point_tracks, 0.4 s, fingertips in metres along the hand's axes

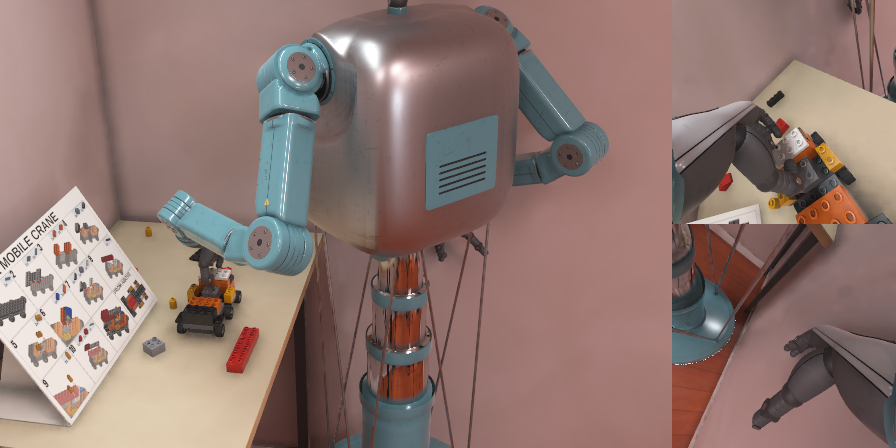R 306 72 2061, 42 83 37, -77 11 63, 96, tips 15 -12 123, 21 106 124, 4 106 125. L -257 110 1809, 4 90 44, -18 44 -88, 25, tips 16 -19 106, 16 -74 108, 6 -43 73. Base. Camera 982, -1 -89 -45
0: (442.8, 211.1, 2.017)
1: (482.3, 250.4, 2.025)
2: (440.9, 254.7, 2.097)
3 thumb: (0.015, -0.012, 0.123)
4 index: (0.021, 0.106, 0.124)
5 middle: (0.004, 0.106, 0.125)
10: (208.3, 224.1, 1.756)
11: (210.8, 280.1, 1.789)
12: (217.3, 269.7, 1.828)
13 thumb: (0.016, -0.019, 0.106)
14 index: (0.016, -0.074, 0.108)
15 middle: (0.006, -0.043, 0.073)
base: (0.000, 0.000, 0.000)

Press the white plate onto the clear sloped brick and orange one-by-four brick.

0: (442.8, 211.0, 2.017)
1: (482.3, 250.3, 2.025)
2: (440.8, 254.7, 2.097)
10: (208.1, 221.2, 1.753)
11: (210.6, 277.5, 1.786)
12: (217.1, 267.0, 1.826)
14 index: (0.016, -0.075, 0.108)
15 middle: (0.006, -0.044, 0.074)
